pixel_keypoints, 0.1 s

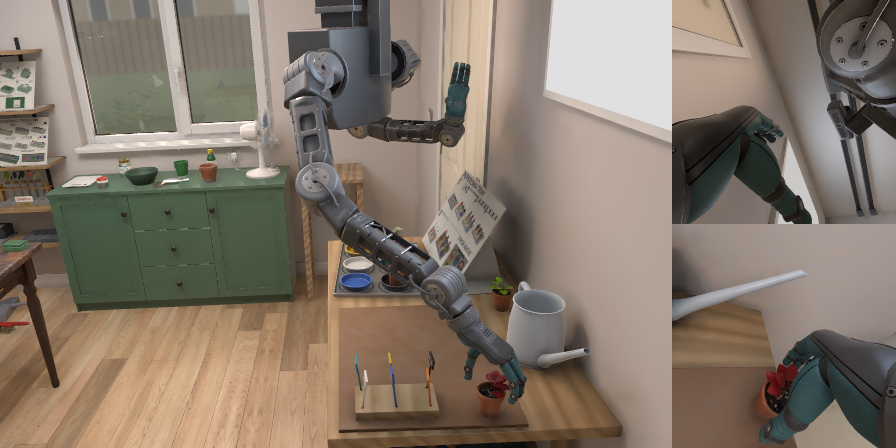R 316 321 1100, 5 93 36, 80 18 -57, 85, tips 15 -3 124, 21 97 125, 4 97 126, -13 97 122. L 360 -424 1652, -20 -7 -98, -22 98 -2, 96, tips 15 12 123, 21 -106 124, 4 -106 125, -13 -107 122. Base. Camera 1688, -4 -93 -36

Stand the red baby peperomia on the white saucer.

R657665503628727504680755501t500500500i500500500m500500500r500499500 L616308500 B500500500
